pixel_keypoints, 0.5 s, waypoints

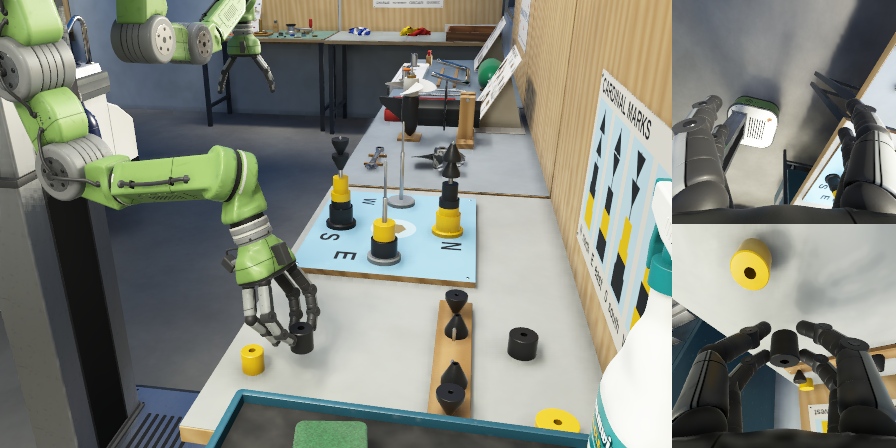R -68 161 932, 36 93 13, 58 -33 74, 26, tips 18 -21 146, 18 21 147, -18 24 147, -18 -23 148. L -259 -397 1778, 1 92 40, 100 -4 5, 126, tips 18 74 147, 18 -74 147, -18 -74 147, -18 74 147. Base. Camera 598, -1 -92 -40

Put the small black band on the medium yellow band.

R430539503449657504468634508t500500500i500500500m500492498r500507498 L408232500 B500500500
